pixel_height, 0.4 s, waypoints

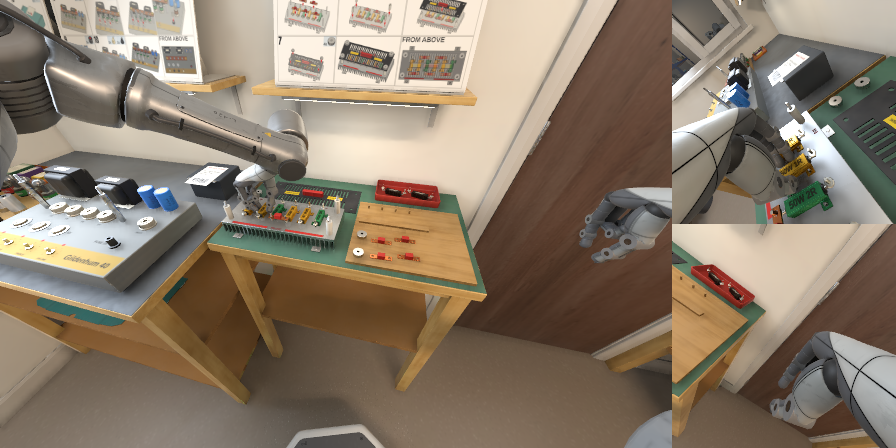R 445 283 266, -1 100 0, 23 0 97, 8, tips 16 33 134, 16 68 136, 7 47 80, -11 43 71. L -202 363 494, -1 100 -1, 98 0 -21, 19, tips 15 -32 134, 26 -67 136, 7 -67 135, -11 -47 60. Base. Head -5 41. Camera 421, 0 65 76, 100 0 0

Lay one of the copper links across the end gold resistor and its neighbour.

R574244137500500500499t500500500i500500500m500500500r500500500 L261205061501501500501t500499500i500499500m501499501r500502505 B500500500
